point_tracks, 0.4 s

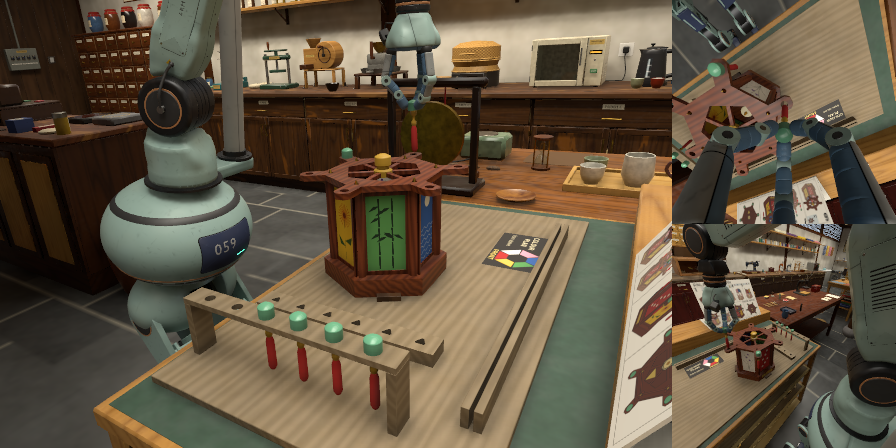R 142 -226 870, 6 93 36, 100 -4 -6, 15, tips 0 -16 145, 14 8 146, -14 8 145. Base. Camera 1212, -6 -93 -36
0: (411.9, 30.4, 0.828)
1: (402.5, 101.0, 0.871)
2: (421.8, 99.9, 0.869)
3: (0.000, -0.016, 0.145)
4: (0.014, 0.008, 0.146)
5: (-0.014, 0.008, 0.145)
base: (0.000, 0.000, 0.000)

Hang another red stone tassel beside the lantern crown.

0: (414.0, 46.7, 0.836)
1: (406.6, 115.4, 0.881)
2: (417.8, 115.1, 0.880)
3: (0.000, -0.002, 0.139)
4: (-0.003, -0.003, 0.136)
5: (0.003, -0.001, 0.136)
